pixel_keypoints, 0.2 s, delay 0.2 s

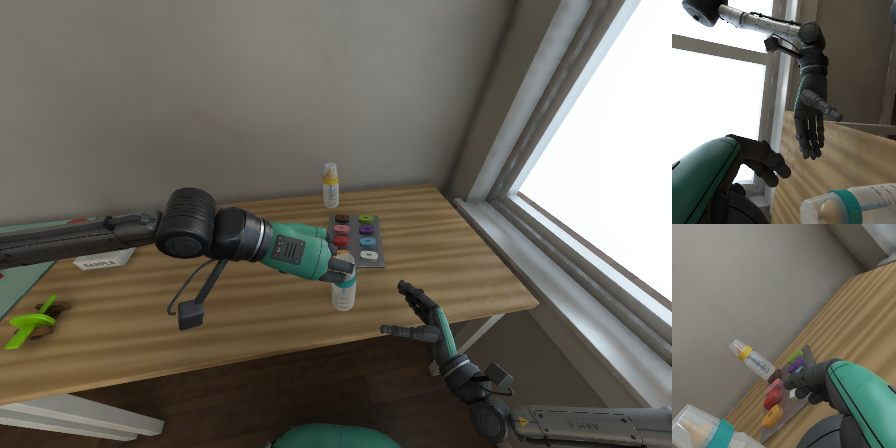R 132 181 495, -86 -28 42, 50 -59 64, 96, tips 15 -13 123, 21 105 124, 4 106 126, -13 107 122, -27 103 103. L -29 75 408, 20 21 96, -95 -20 25, 67, tips 15 -6 124, 24 -87 125, 6 -88 125, -10 -40 66, -22 -39 59. Base. Head 4 38. Camera 574, -1 -74 -67

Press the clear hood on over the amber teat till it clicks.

done
